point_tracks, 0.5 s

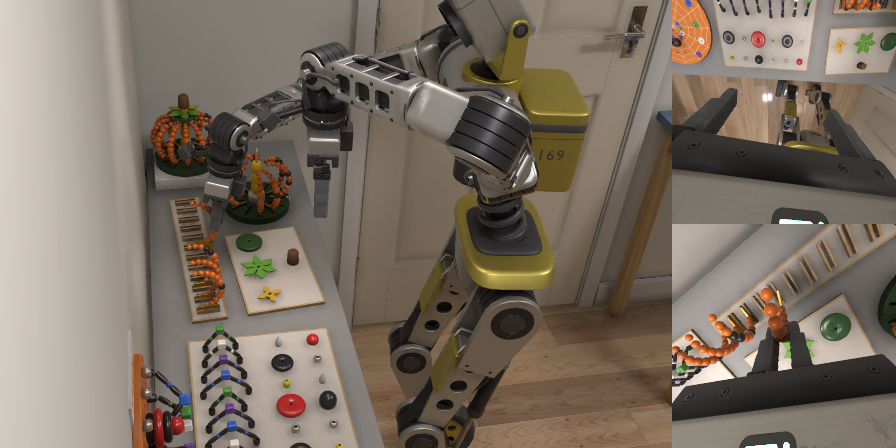R -243 -6 1725, -20 81 55, 12 -53 84, 14. L -25 -58 1336, -5 80 60, -2 -60 80, 110. Base. Camera 1160, 5 -80 -60
0: (222.9, 170.2, 1.659)
1: (213.6, 224.7, 1.710)
2: (217.7, 215.8, 1.739)
10: (322.6, 120.0, 1.265)
11: (319.0, 164.1, 1.388)
12: (319.8, 210.7, 1.284)
base: (0.000, 0.000, 0.000)

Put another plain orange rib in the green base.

0: (231.3, 160.6, 1.704)
1: (222.5, 206.6, 1.778)
2: (230.7, 203.8, 1.788)
10: (322.6, 120.0, 1.265)
11: (319.1, 164.1, 1.388)
12: (319.8, 210.7, 1.284)
